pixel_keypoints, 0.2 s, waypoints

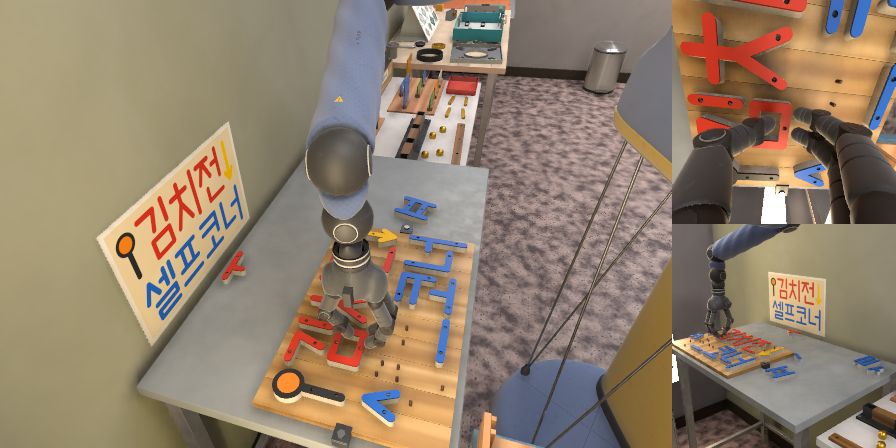R 44 197 815, 10 78 61, 96 8 -27, 21, tips 0 -23 176, 15 21 178, -15 21 177. Base. Camera 724, -5 -78 -62

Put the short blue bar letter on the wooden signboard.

R518560535511629528535626538t500500500i500500500m500501500 B500500500
